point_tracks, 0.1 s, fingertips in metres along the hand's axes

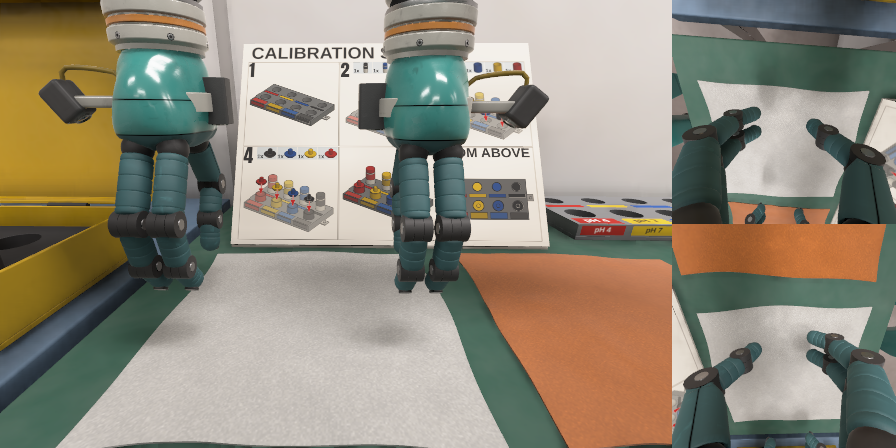R 63 25 271, 1 94 34, 0 34 -94, 50, tips 0 -34 146, 12 33 147, -12 33 147. L -119 22 269, -1 94 34, 1 -34 94, 50, tips 0 34 145, 12 -33 147, -12 -33 147. Base. Head 0 20. Camera 997, 0 -94 -34
0: (422.0, 100.6, 0.230)
1: (402.1, 237.1, 0.304)
2: (420.5, 272.8, 0.238)
3 thumb: (0.000, -0.034, 0.146)
4 index: (0.012, 0.033, 0.147)
5 middle: (-0.012, 0.033, 0.147)
10: (168.8, 95.3, 0.228)
11: (209.0, 233.8, 0.302)
12: (173.4, 269.6, 0.236)
13 thumb: (0.000, 0.034, 0.145)
14 index: (0.012, -0.033, 0.147)
15 middle: (-0.012, -0.033, 0.147)
base: (0.000, 0.000, 0.000)
head: (-0.001, 0.350)

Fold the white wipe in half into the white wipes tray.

0: (420.1, 109.5, 0.232)
1: (400.9, 242.5, 0.306)
2: (418.0, 280.2, 0.240)
10: (168.6, 104.3, 0.230)
11: (208.8, 239.6, 0.304)
12: (173.4, 276.8, 0.238)
14 index: (0.012, -0.033, 0.146)
15 middle: (-0.012, -0.033, 0.146)
